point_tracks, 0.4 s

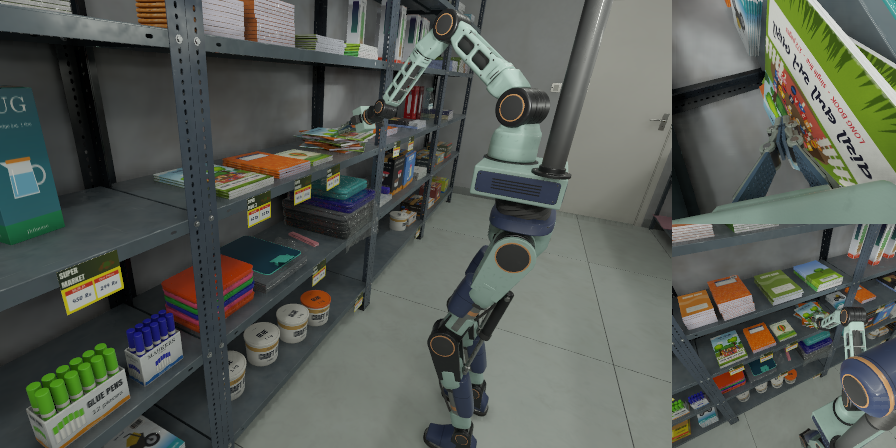R 28 -417 1643, -57 8 82, 19 98 4, 0. Base. Camera 1263, 5 -92 -38
0: (358.1, 120.9, 1.545)
1: (341.0, 126.9, 1.643)
2: (341.8, 131.4, 1.644)
base: (0.000, 0.000, 0.000)

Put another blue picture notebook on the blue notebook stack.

0: (358.9, 120.3, 1.542)
1: (341.7, 126.8, 1.640)
2: (342.6, 131.2, 1.641)
